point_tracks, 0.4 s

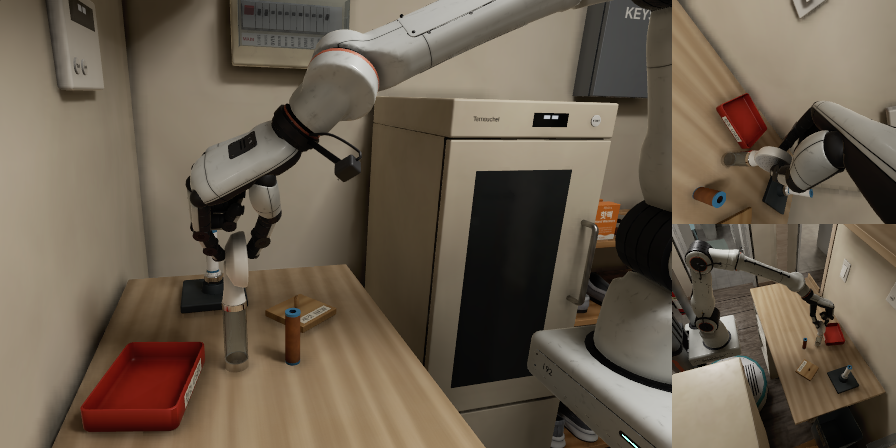R -150 36 645, -14 74 65, -96 5 -26, 13, tips 21 41 177, 22 88 179, 9 62 105, -14 57 94, -30 56 84. Base. Camera 419, 3 -96 -28
0: (231.3, 181.5, 0.567)
1: (244.1, 246.9, 0.649)
2: (220.9, 248.4, 0.641)
3: (0.021, 0.041, 0.177)
4: (0.022, 0.088, 0.179)
5: (0.009, 0.062, 0.105)
6: (-0.014, 0.057, 0.094)
7: (-0.030, 0.056, 0.084)
base: (0.000, 0.000, 0.000)

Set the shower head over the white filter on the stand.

0: (230.4, 170.1, 0.562)
1: (238.8, 237.7, 0.643)
2: (224.7, 238.5, 0.638)
3: (0.022, 0.057, 0.173)
4: (0.024, 0.073, 0.174)
5: (0.009, 0.062, 0.098)
6: (-0.015, 0.057, 0.088)
7: (-0.029, 0.057, 0.079)
